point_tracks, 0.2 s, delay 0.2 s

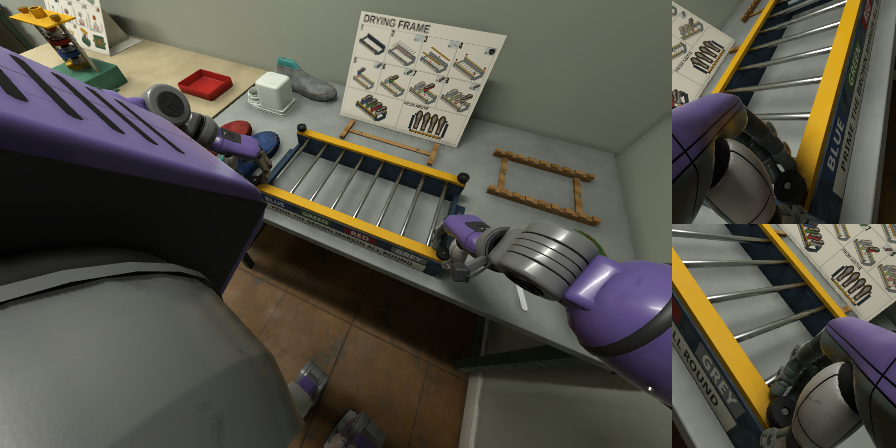R 219 60 497, 1 55 84, -4 -84 55, 27, tips 15 25 124, 24 66 125, 6 68 126, -10 43 55. L -206 -113 608, -1 54 84, -96 23 -15, 27, tips 14 -25 123, 23 -69 127, 7 -65 125, -10 -43 55. Base. Head 40 57. Camera 541, 0 -54 -84
0: (468.7, 219.8, 0.397)
1: (445.4, 263.1, 0.485)
2: (439.0, 242.3, 0.510)
3: (0.015, 0.025, 0.124)
4: (0.024, 0.066, 0.125)
5: (0.006, 0.068, 0.126)
6: (-0.010, 0.043, 0.055)
10: (236.8, 137.7, 0.508)
11: (243.2, 179.7, 0.605)
12: (262.4, 175.9, 0.612)
13: (0.014, -0.025, 0.123)
14: (0.023, -0.069, 0.127)
15: (0.007, -0.065, 0.125)
16: (-0.010, -0.043, 0.055)
base: (0.000, 0.000, 0.000)
head: (0.701, 1.001)

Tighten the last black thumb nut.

0: (470.0, 219.1, 0.396)
1: (452.6, 259.7, 0.487)
2: (433.6, 244.4, 0.507)
3: (0.015, 0.025, 0.125)
5: (0.006, 0.066, 0.125)
10: (236.1, 137.4, 0.507)
11: (245.5, 182.9, 0.598)
12: (258.8, 172.5, 0.617)
13: (0.014, -0.027, 0.123)
15: (0.006, -0.062, 0.124)
16: (-0.011, -0.043, 0.056)
